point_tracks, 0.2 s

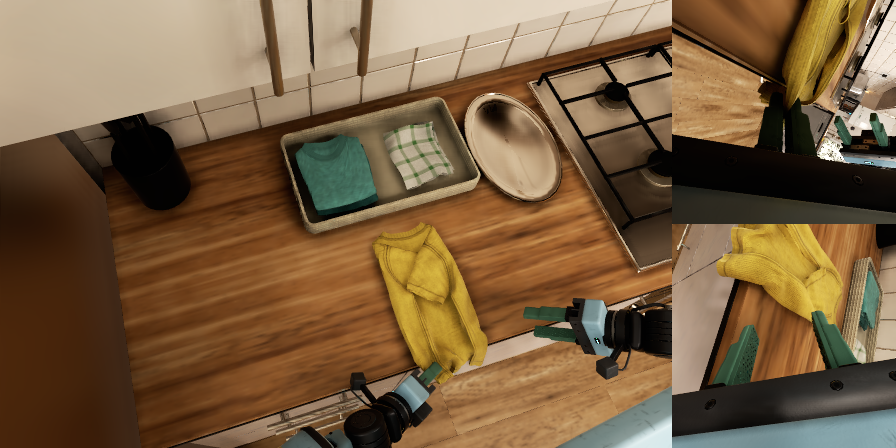R 368 181 958, -76 3 64, -51 -64 -58, 54. L 185 281 997, 64 -33 69, 36 -67 -65, 5. Base. Camera 1944, 1 -42 -91
0: (607.2, 328.1, 0.881)
1: (541.1, 332.1, 0.980)
2: (529.4, 310.7, 0.937)
10: (397.1, 406.4, 0.914)
11: (435.1, 367.0, 0.989)
12: (428.9, 373.3, 1.005)
base: (0.000, 0.000, 0.000)

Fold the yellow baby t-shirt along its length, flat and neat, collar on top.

0: (598.6, 327.0, 0.873)
1: (535.0, 330.6, 0.974)
2: (523.0, 306.6, 0.941)
10: (397.0, 406.4, 0.914)
11: (434.7, 367.4, 0.990)
12: (429.1, 373.0, 1.004)
